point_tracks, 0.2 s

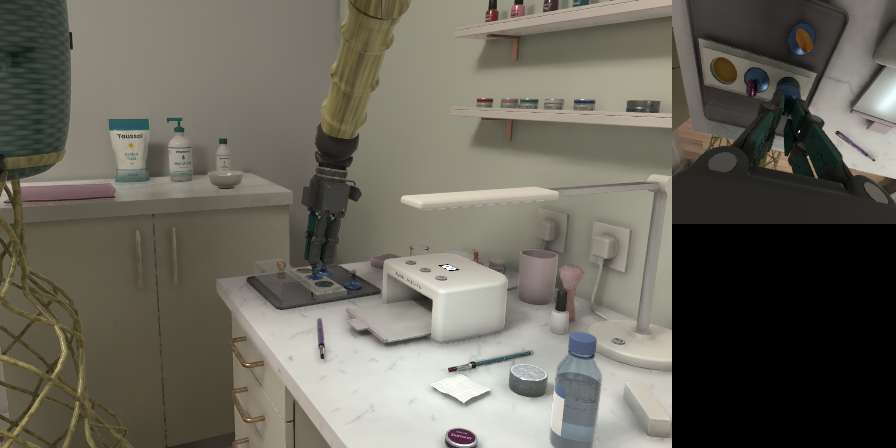R -34 58 1147, -15 98 15, 43 20 -88, 12. Camera 394, 1 -98 -22
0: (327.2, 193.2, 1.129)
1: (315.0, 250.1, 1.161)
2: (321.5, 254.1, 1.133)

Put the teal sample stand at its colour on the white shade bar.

0: (327.3, 199.4, 1.131)
1: (315.7, 256.3, 1.161)
2: (321.0, 259.7, 1.138)
